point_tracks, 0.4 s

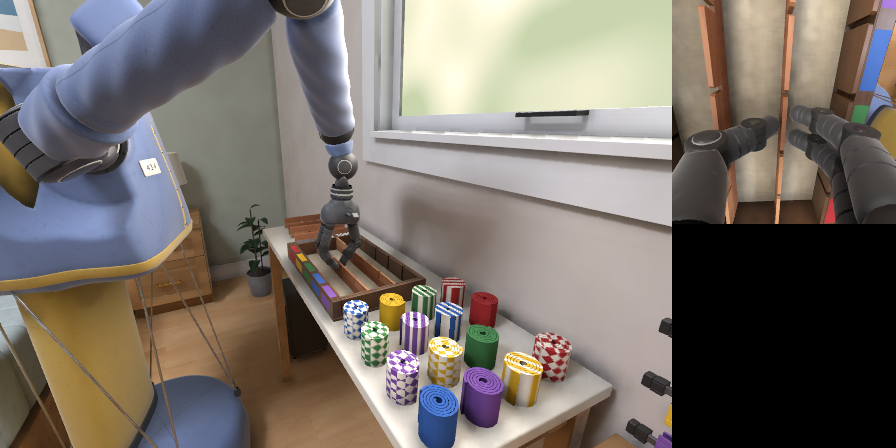R 6 100 904, -5 96 29, -92 7 -39, 9, tips 0 -16 176, 15 16 178, -15 16 178. Base. Camera 434, -3 -95 -31
0: (339.3, 217.7, 0.869)
1: (341.9, 257.9, 0.909)
2: (332.3, 259.1, 0.898)
3: (0.000, -0.016, 0.176)
4: (0.015, 0.016, 0.178)
5: (-0.015, 0.016, 0.178)
base: (0.000, 0.000, 0.000)

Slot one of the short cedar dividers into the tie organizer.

0: (337.5, 202.0, 0.870)
1: (341.0, 243.1, 0.909)
2: (330.0, 243.9, 0.899)
3: (0.000, -0.018, 0.177)
